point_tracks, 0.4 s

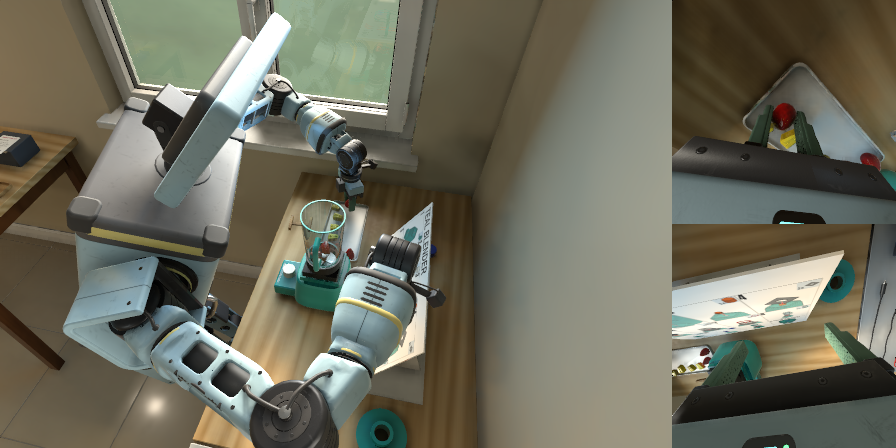R 101 198 844, 0 67 74, -15 73 -66, 108. L 46 -68 1373, 0 67 74, 33 70 -63, 30. Base. Camera 1005, 1 -68 -74
0: (389.7, 286.4, 0.756)
1: (385.9, 292.6, 0.887)
2: (381.5, 347.6, 0.802)
10: (349.7, 175.9, 1.284)
11: (351.3, 207.9, 1.357)
12: (346.1, 198.0, 1.389)
base: (0.000, 0.000, 0.000)

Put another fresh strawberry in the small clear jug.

0: (389.7, 286.4, 0.756)
1: (385.9, 292.6, 0.887)
2: (381.5, 347.5, 0.802)
10: (349.8, 154.0, 1.205)
11: (351.3, 189.0, 1.279)
12: (346.0, 179.4, 1.309)
